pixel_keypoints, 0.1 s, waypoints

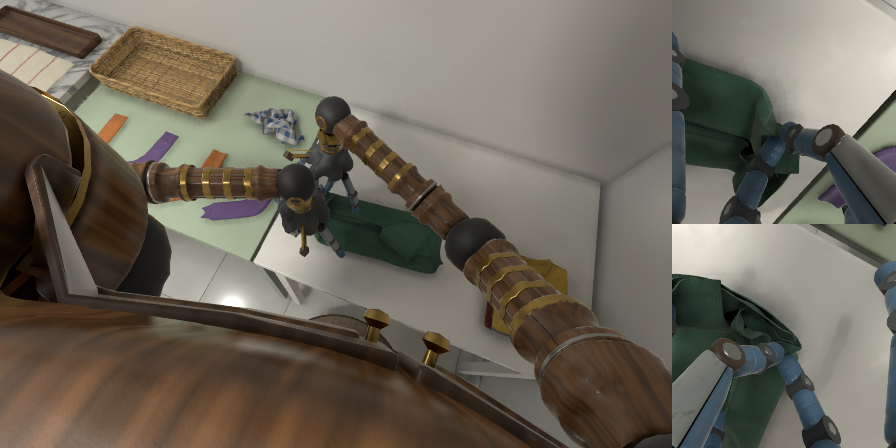R -28 -112 966, -7 48 87, 66 -63 40, 0, tips 0 -14 179, 116 0 177, 0 4 179, -115 0 177. L -81 4 912, 0 31 95, -66 71 -23, 0, tips 0 7 180, 127 0 172, 0 -11 178, -124 0 174. Base. Camera 916, 0 -41 -91

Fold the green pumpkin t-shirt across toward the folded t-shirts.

R498402481493444483497438483t500524484i500500500m500465472r499500500 L473479477473506478480496481t500474482i504500497m500534475r494500496 B500499500
